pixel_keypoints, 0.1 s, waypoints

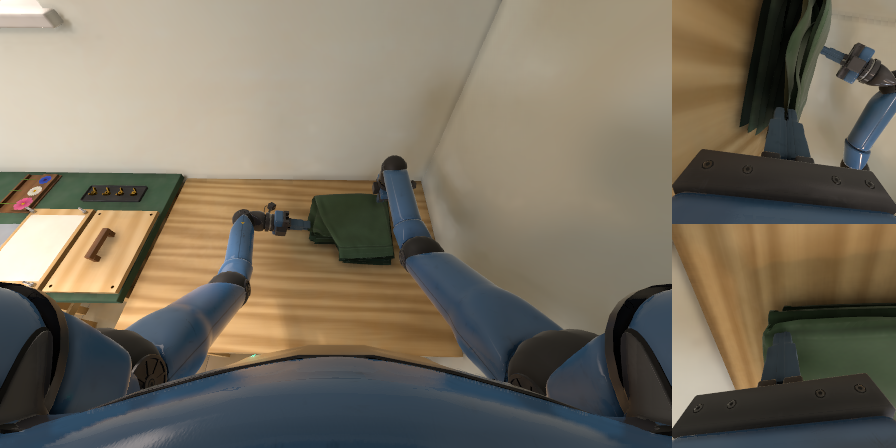R 180 -101 955, -2 35 94, 8 93 -35, 0. L -110 6 892, 94 9 32, 31 -54 -78, 3. Base. Head 0 57. Camera 1639, 0 -54 -84

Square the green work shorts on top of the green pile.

R549440502543459502543466502 L438498495471500500469503490 B499500500 E503499
